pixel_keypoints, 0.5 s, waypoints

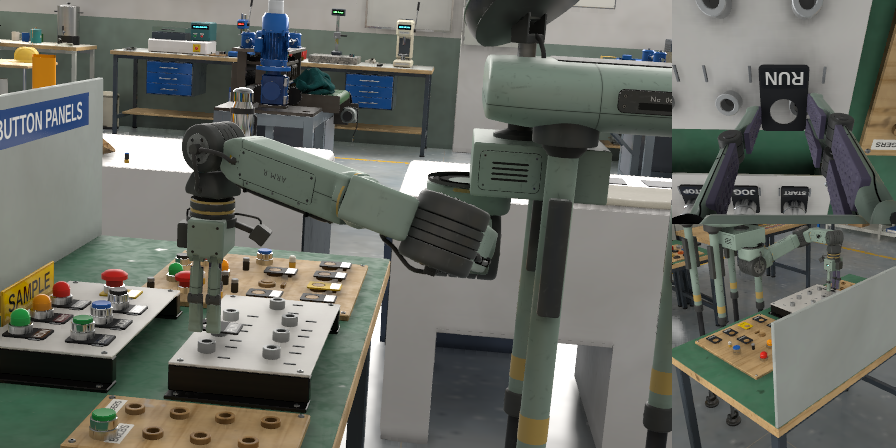R -184 131 1516, -6 98 21, -12 21 -97, 43. Base. Camera 532, 6 -98 -20

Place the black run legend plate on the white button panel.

R373528490374642487365658493 B500500500
